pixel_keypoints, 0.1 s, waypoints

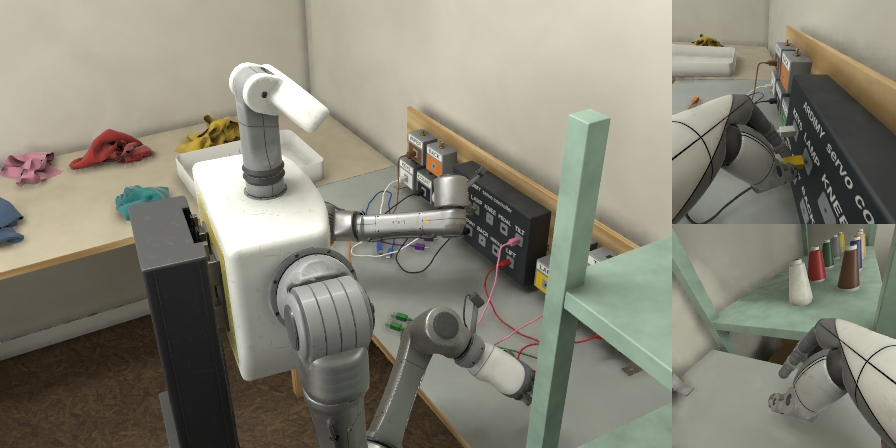R 378 300 1396, 62 38 69, 56 40 -72, 12, tips 15 31 134, 17 71 135, 7 47 80, -11 43 71. L 335 -39 1894, 58 46 67, 51 44 -74, 2, tips 16 -37 134, 17 -61 136, 7 -49 68, -11 -47 60. Base. Camera 1916, -4 -86 -52

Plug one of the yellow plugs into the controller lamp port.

R668710500689725501704741498t500500499i500500501m500500500r500500499 L606442501630478502627475499t507462481i508537479m500500500r500500500 B500500500
